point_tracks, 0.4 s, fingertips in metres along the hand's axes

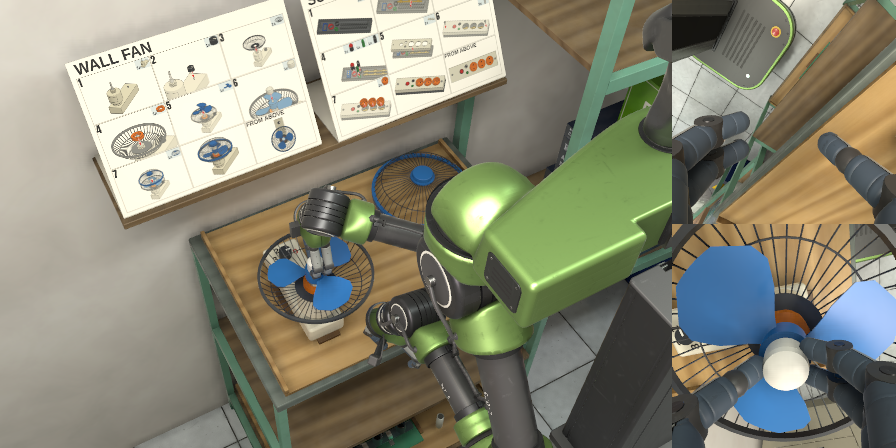R -42 76 1611, 1 65 76, 36 70 -61, 24, tips 0 -21 144, 12 20 146, -12 21 146. L 121 246 1559, 20 54 82, -85 -32 42, 51, tips 0 35 146, 12 -34 147, -12 -34 146. Base. Camera 2354, -1 -64 -77
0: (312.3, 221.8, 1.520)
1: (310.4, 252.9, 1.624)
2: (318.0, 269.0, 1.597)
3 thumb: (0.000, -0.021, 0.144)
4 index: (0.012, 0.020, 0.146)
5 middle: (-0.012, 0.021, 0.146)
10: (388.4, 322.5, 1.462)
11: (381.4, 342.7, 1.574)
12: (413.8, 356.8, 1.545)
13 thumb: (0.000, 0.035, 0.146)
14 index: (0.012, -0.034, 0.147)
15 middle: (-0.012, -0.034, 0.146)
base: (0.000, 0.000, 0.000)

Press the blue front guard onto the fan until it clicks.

0: (313.4, 221.8, 1.518)
1: (319.0, 255.1, 1.619)
2: (311.2, 265.3, 1.602)
3 thumb: (0.000, -0.017, 0.144)
4 index: (0.012, 0.016, 0.146)
5 middle: (-0.012, 0.017, 0.146)
10: (388.7, 322.3, 1.462)
11: (381.5, 342.5, 1.575)
12: (414.0, 356.7, 1.545)
